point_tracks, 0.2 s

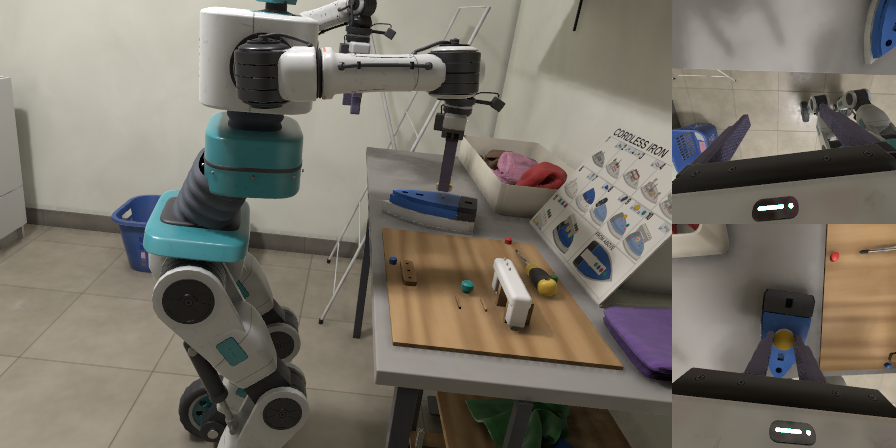R 253 -95 1293, -10 93 36, -25 33 -91, 37. L 41 -325 1514, -10 93 36, 13 37 -92, 128. Base. Camera 451, 10 -93 -36
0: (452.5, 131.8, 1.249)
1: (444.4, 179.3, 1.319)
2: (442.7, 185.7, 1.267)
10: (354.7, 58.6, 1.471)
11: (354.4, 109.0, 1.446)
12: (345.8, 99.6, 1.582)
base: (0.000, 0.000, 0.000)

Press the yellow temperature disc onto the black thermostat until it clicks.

0: (452.8, 133.2, 1.250)
1: (444.0, 182.7, 1.302)
2: (443.4, 185.0, 1.284)
10: (354.7, 58.7, 1.471)
11: (354.4, 109.0, 1.446)
12: (345.8, 99.6, 1.582)
